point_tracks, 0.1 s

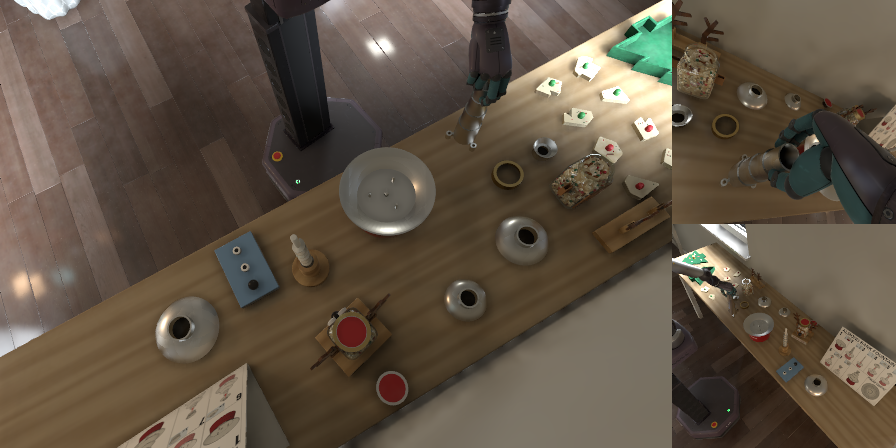R 307 -278 818, 7 33 94, 13 93 -33, 28, tips 16 25 124, 24 67 125, 5 69 125, -10 42 57, -22 41 51. Base. Camera 1776, -7 -33 -94
0: (503.9, 43.6, 0.705)
1: (481.5, 78.0, 0.826)
2: (487.4, 97.1, 0.810)
3: (0.016, 0.025, 0.124)
4: (0.024, 0.067, 0.125)
5: (0.005, 0.069, 0.125)
6: (-0.010, 0.042, 0.057)
7: (-0.022, 0.041, 0.051)
base: (0.000, 0.000, 0.000)

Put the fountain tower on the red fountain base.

0: (503.6, 42.5, 0.701)
1: (482.1, 80.2, 0.819)
2: (486.1, 93.4, 0.808)
3: (0.017, 0.045, 0.119)
4: (0.023, 0.058, 0.123)
5: (0.005, 0.058, 0.122)
6: (-0.010, 0.043, 0.056)
7: (-0.021, 0.041, 0.051)
